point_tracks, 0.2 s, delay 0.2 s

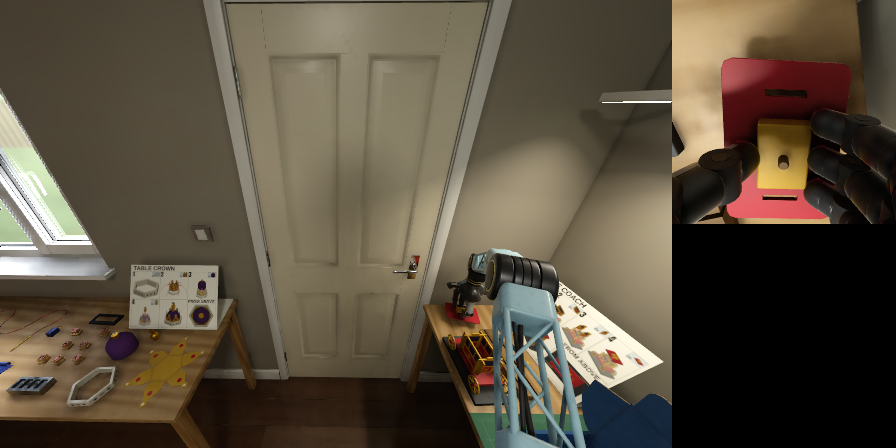R 615 411 1084, 2 86 50, 28 -49 83, 35, tips 0 -30 175, 30 28 177, 0 28 178, -30 28 177. Base. Camera 940, 0 -88 -47
0: (469.0, 290.3, 1.024)
1: (463.2, 312.6, 1.061)
2: (461.0, 303.5, 1.107)
3: (0.000, -0.030, 0.175)
4: (0.030, 0.028, 0.177)
5: (0.000, 0.028, 0.178)
6: (-0.030, 0.028, 0.177)
base: (0.000, 0.000, 0.000)

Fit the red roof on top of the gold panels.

0: (474.1, 283.5, 0.975)
1: (466.3, 305.7, 1.019)
2: (467.4, 299.7, 1.048)
3: (0.000, -0.019, 0.171)
4: (0.030, 0.021, 0.176)
5: (0.000, 0.021, 0.176)
6: (-0.030, 0.021, 0.176)
